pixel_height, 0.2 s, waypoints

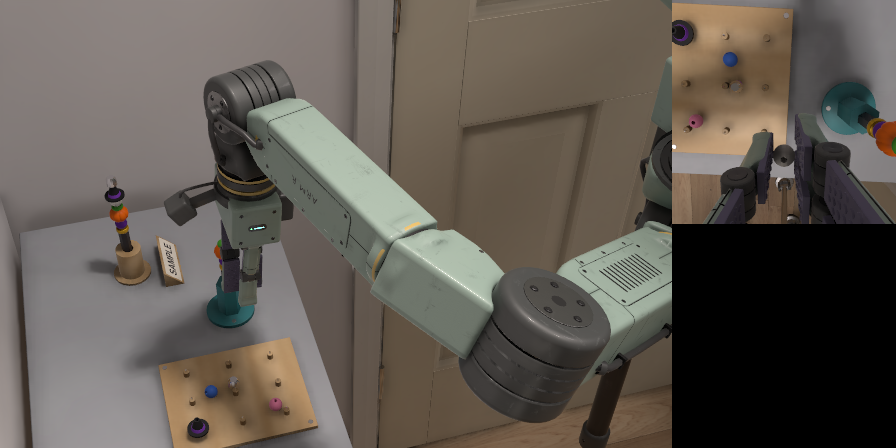R -105 799 773, -8 100 -3, -31 0 95, 14. Base. Camera 914, 0 68 74, 100 0 0

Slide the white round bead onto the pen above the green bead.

R235240162500505500495 B500500500
